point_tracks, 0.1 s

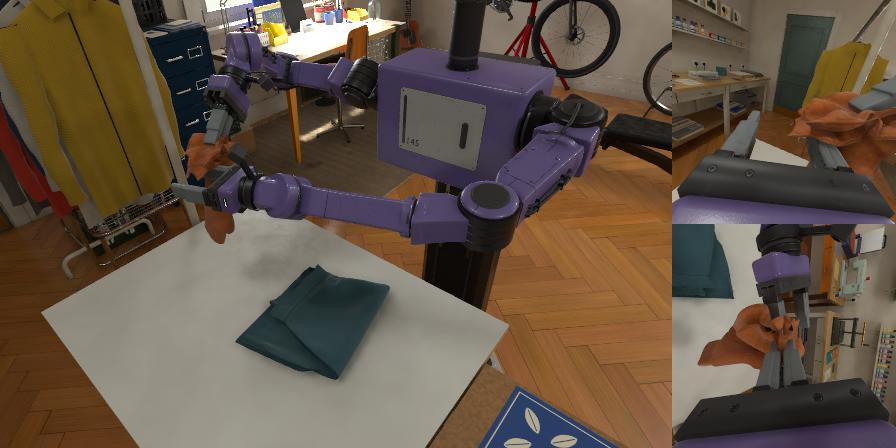R -247 -168 846, -25 95 -21, -26 -27 -93, 8. L -280 -84 811, -94 -17 31, 35 -58 74, 66. Base. Camera 1567, -5 -80 -60
0: (230.6, 88.1, 0.871)
1: (216.6, 143.3, 0.859)
2: (209.3, 137.1, 0.833)
10: (244.3, 189.0, 0.774)
11: (203.4, 169.1, 0.842)
12: (176.7, 191.4, 0.779)
base: (0.000, 0.000, 0.000)

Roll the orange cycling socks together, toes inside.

0: (229.8, 87.6, 0.866)
1: (215.8, 143.2, 0.856)
2: (209.4, 138.1, 0.833)
10: (244.5, 188.9, 0.774)
11: (203.5, 169.0, 0.842)
12: (176.8, 191.3, 0.779)
